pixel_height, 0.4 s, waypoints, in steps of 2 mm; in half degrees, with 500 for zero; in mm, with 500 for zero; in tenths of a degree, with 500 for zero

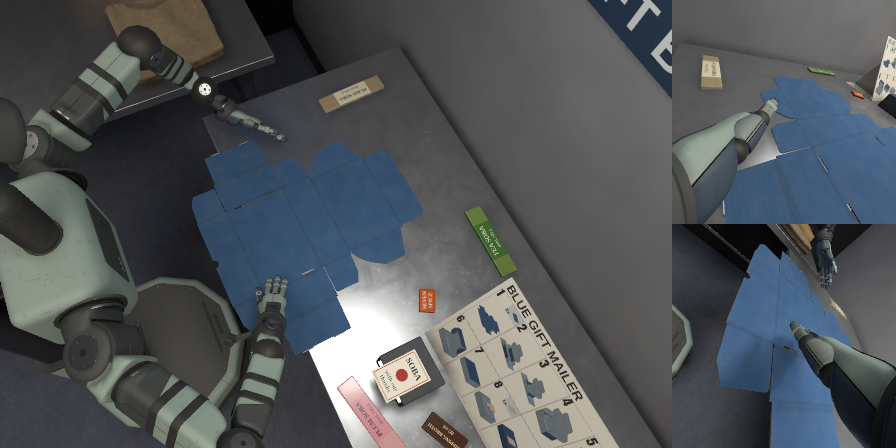R -109 1273 295, -2 100 -2, 6 2 100, 25, tips 47 87 62, 22 121 81, 4 129 86, -15 122 82. L -165 1224 724, 22 47 -85, -90 -24 -37, 23, tips 47 -87 63, 22 -117 86, 4 -129 86, -15 -122 82. Base. Camera 2097, 4 92 39, 100 -4 0

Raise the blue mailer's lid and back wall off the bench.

R241307410504469500501t500500500i500500500m500499499r500499501 L270135454421466518501t500500500i500496495m500500500r500500500 B500500500
